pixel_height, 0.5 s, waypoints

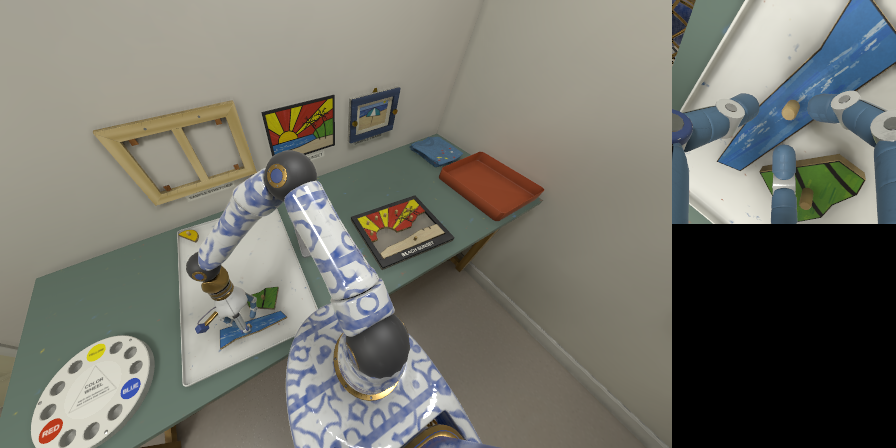R -276 741 217, 17 96 -24, -53 29 79, 39, tips 0 -28 147, 24 14 146, -24 14 146. Base. Head -29 51. Camera 801, 0 78 63, 100 0 0

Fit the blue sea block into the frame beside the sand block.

R246323041500500500487t500508500i494497500m506497500 B500500500
